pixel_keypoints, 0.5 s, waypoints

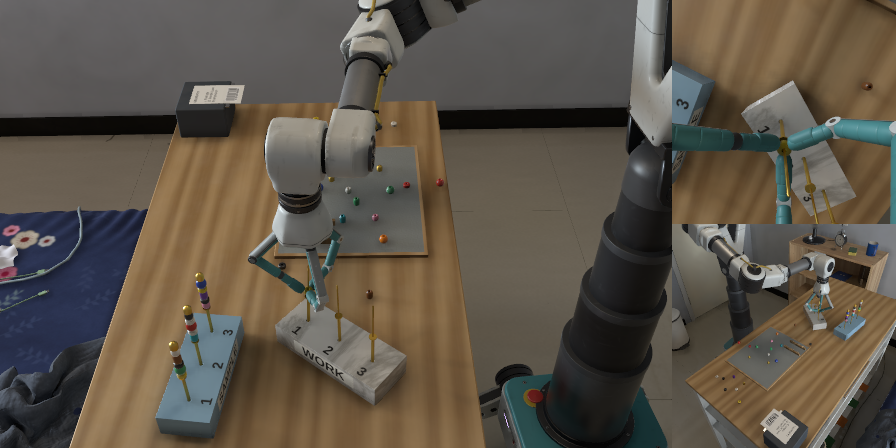R -42 121 1143, 4 75 66, 99 8 -15, 10, tips 0 -11 167, 10 5 167, -10 6 167. Base. Camera 1729, -4 -75 -66

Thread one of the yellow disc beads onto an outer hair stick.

R468535504467617503480619504t500501500i497499499m502499499
